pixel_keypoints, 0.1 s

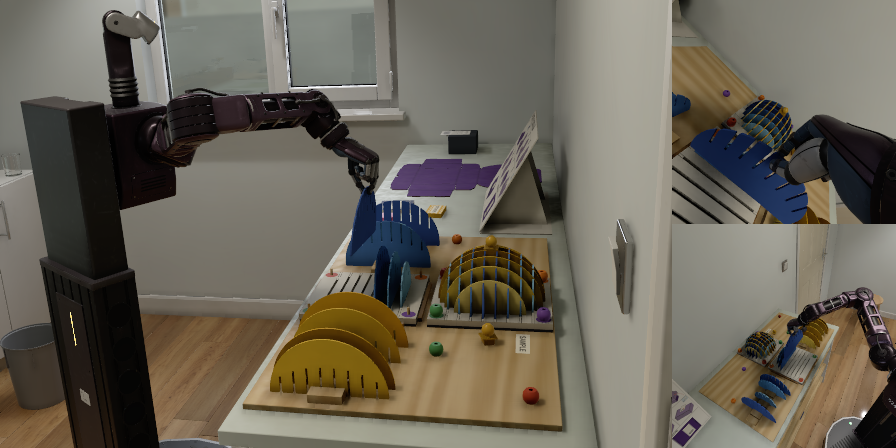R 62 -70 1626, 8 96 25, 97 -2 -23, 0, tips 17 34 103, 16 46 105, 5 33 54, -8 32 49, -18 32 46. Base. Camera 683, -6 -95 -30

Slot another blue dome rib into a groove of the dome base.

R525380504524464504533464504t500507497i500494498m500500500r500500500l500500500
